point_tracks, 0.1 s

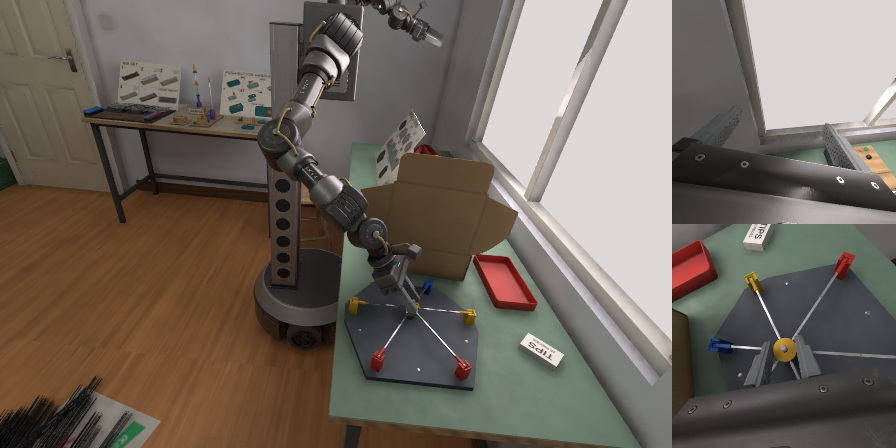R 185 187 818, 55 80 24, -32 47 -82, 31. L 454 -807 1488, 90 44 6, -27 65 -71, 110. Base. Camera 1395, 7 -85 -52
0: (385.9, 262.4, 0.789)
1: (413.1, 293.9, 0.839)
2: (410.2, 307.8, 0.797)
10: (414.5, 25.9, 1.481)
11: (437.8, 42.9, 1.442)
12: (439.5, 34.9, 1.534)
base: (0.000, 0.000, 0.000)

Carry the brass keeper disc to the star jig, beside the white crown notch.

0: (386.0, 262.3, 0.789)
1: (413.3, 292.3, 0.844)
2: (409.6, 309.5, 0.793)
10: (414.5, 25.9, 1.481)
11: (437.9, 42.9, 1.442)
12: (439.5, 35.0, 1.534)
